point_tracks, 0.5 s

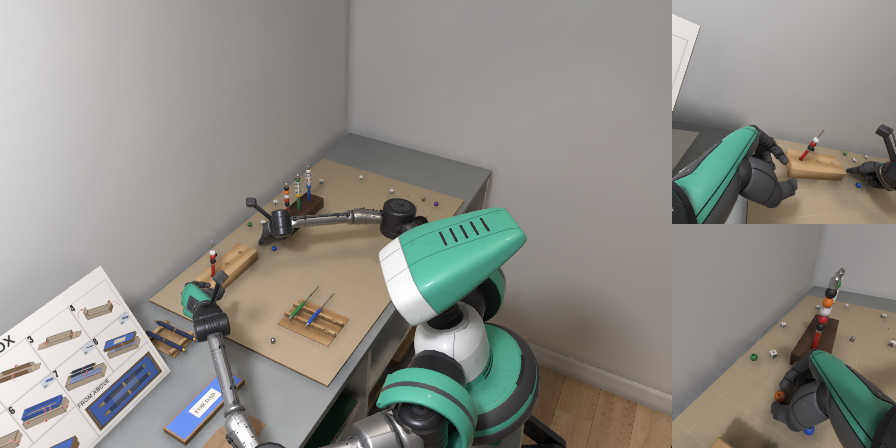R -217 43 1766, -50 57 65, 36 -54 76, 11, tips 15 29 124, 15 66 126, 6 44 74, -10 41 66, -21 39 59. L -300 157 1428, 27 -8 96, 93 28 -24, 11, tips 15 -28 125, 15 -66 125, 6 -43 74, -10 -41 66, -22 -39 60. Base. Camera 1092, 1 -81 -58
0: (280.8, 214.2, 1.688)
1: (261.0, 240.1, 1.754)
2: (265.7, 234.3, 1.778)
3: (0.015, 0.029, 0.124)
4: (0.015, 0.066, 0.126)
5: (0.006, 0.044, 0.074)
6: (-0.010, 0.041, 0.066)
7: (-0.021, 0.039, 0.059)
10: (187.5, 296.9, 1.313)
11: (218.1, 289.0, 1.425)
12: (206.9, 285.1, 1.432)
13: (0.015, -0.028, 0.125)
14: (0.015, -0.066, 0.125)
15: (0.006, -0.043, 0.074)
16: (-0.010, -0.041, 0.066)
17: (-0.022, -0.039, 0.060)
base: (0.000, 0.000, 0.000)

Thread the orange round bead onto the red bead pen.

0: (280.6, 214.3, 1.688)
1: (261.8, 239.2, 1.759)
2: (264.8, 235.4, 1.774)
3: (0.015, 0.038, 0.125)
4: (0.017, 0.054, 0.126)
6: (-0.010, 0.040, 0.065)
10: (187.4, 296.9, 1.313)
11: (218.1, 289.1, 1.425)
12: (206.8, 285.1, 1.432)
17: (-0.021, -0.039, 0.059)
